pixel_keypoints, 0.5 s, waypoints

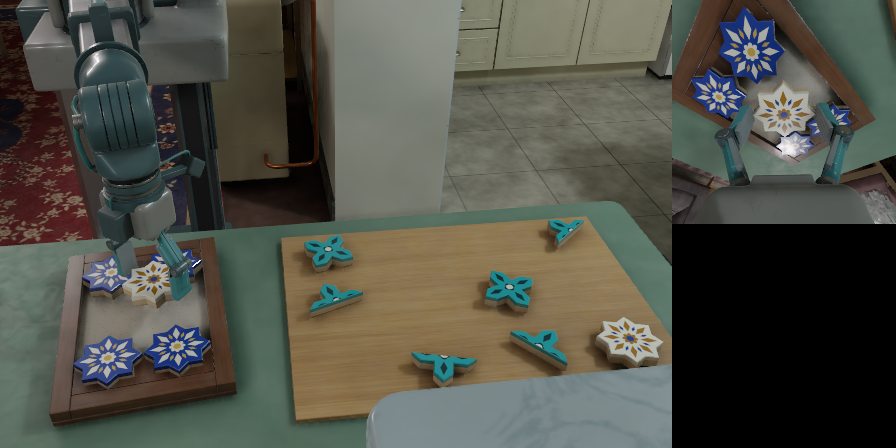R -229 69 872, 1 81 59, 86 29 -42, 78. Camera 637, 0 -81 -59

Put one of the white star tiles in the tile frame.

R250490487246589486297625490
